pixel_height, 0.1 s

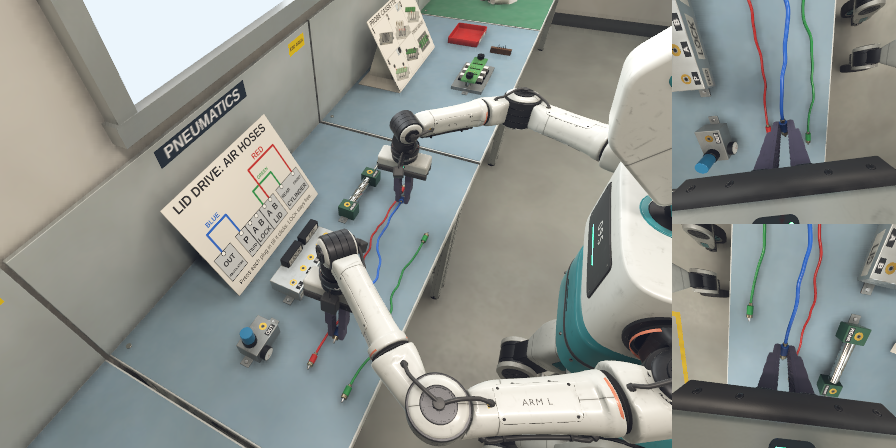R 134 835 829, 4 99 11, -91 -1 42, 14. L -51 835 426, -6 99 -11, 91 1 -41, 14. Base. Camera 932, -5 75 66, 100 7 0

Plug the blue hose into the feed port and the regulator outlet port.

R401197097500500500486 L336331097501500499486 B536501530
